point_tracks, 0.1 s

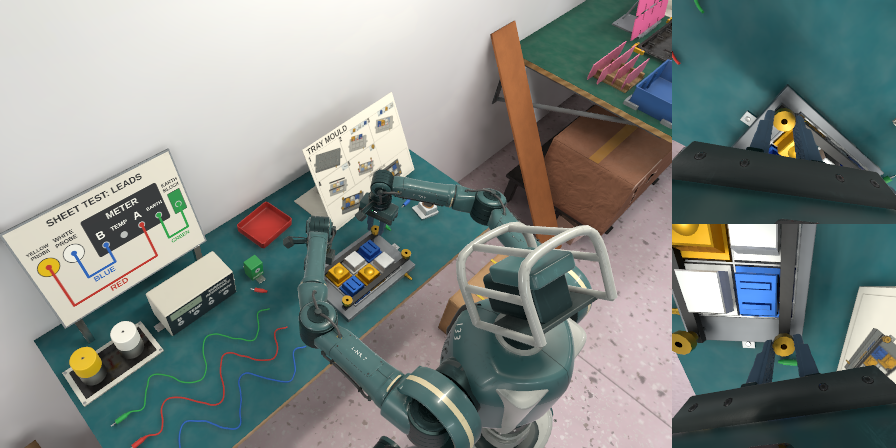R 125 14 1679, -3 63 78, -86 -42 30, 27. L -54 142 1563, -5 64 77, 31 -72 62, 27. Base. Camera 1362, 4 -64 -77
0: (378.3, 202.5, 1.586)
1: (381.4, 230.7, 1.672)
2: (368.2, 224.4, 1.686)
10: (317.5, 246.9, 1.471)
11: (319.1, 265.3, 1.578)
12: (313.8, 277.8, 1.549)
base: (0.000, 0.000, 0.000)

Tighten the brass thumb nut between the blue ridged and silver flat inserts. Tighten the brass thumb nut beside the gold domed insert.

0: (378.3, 202.6, 1.585)
1: (376.6, 229.7, 1.674)
2: (372.8, 225.3, 1.684)
10: (317.6, 246.7, 1.471)
11: (319.0, 269.2, 1.569)
12: (314.1, 273.2, 1.559)
